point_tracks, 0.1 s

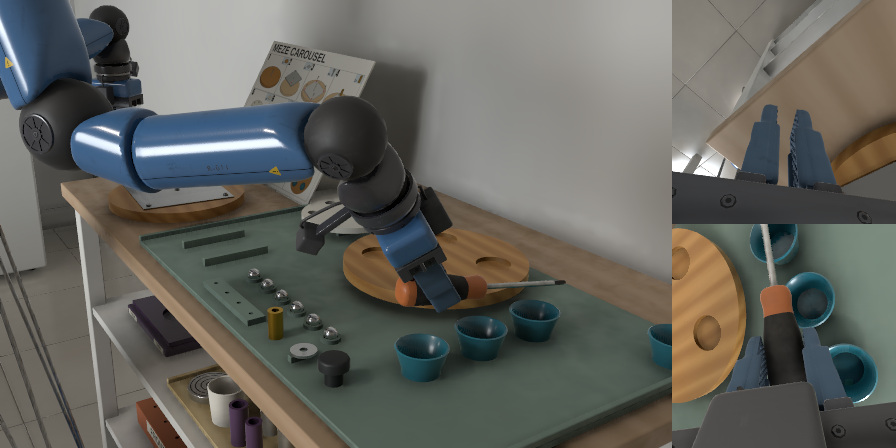R 110 66 824, 45 64 62, 23 59 -78, 32. L -431 -165 1519, 0 94 33, 94 12 -32, 14. Base. Camera 429, 0 -94 -34
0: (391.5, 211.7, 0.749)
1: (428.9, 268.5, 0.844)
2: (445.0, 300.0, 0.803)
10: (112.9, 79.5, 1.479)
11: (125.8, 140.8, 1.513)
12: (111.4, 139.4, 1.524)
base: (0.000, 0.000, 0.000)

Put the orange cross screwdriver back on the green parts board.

0: (426.9, 238.0, 0.708)
1: (467.2, 311.0, 0.786)
2: (477.6, 321.8, 0.769)
10: (112.9, 79.5, 1.479)
11: (125.7, 140.8, 1.513)
12: (111.3, 139.4, 1.524)
